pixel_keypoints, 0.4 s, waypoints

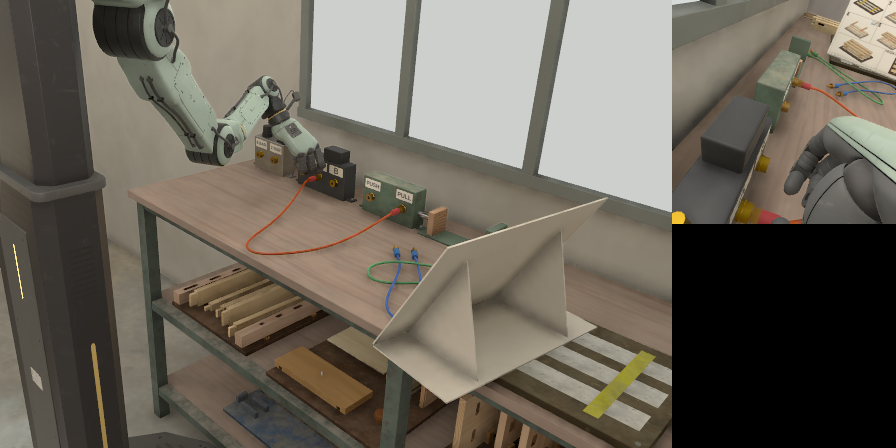R -75 -153 1868, 15 77 62, 64 40 -65, 14, tips 22 33 129, 23 79 131, 8 53 89, -14 48 79. Base. Camera 694, 5 -91 -40

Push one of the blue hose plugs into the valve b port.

R466358495471409494476414497t500500500i501500500m500500501r500500500 B500500500
